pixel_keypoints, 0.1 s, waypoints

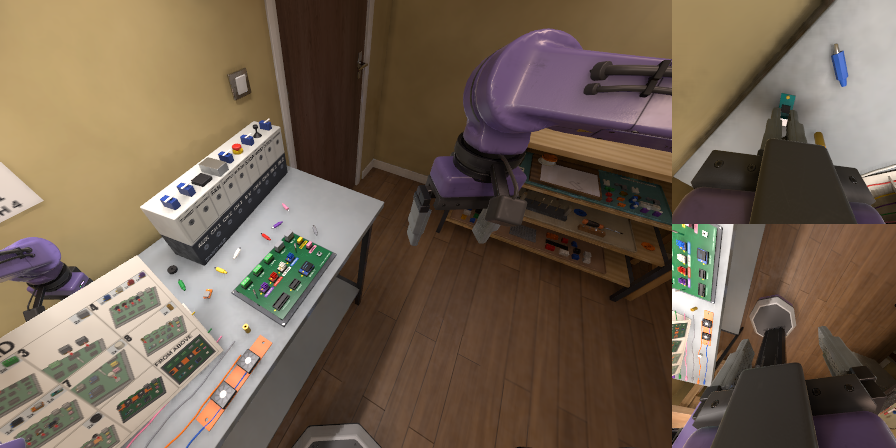R 171 14 400, 0 68 74, 100 -3 3, 94. L -674 215 702, -13 68 73, 99 3 15, 11. Base. Camera 1545, 0 -68 -74

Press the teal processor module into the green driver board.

R641414501 L214575471249612474240612476
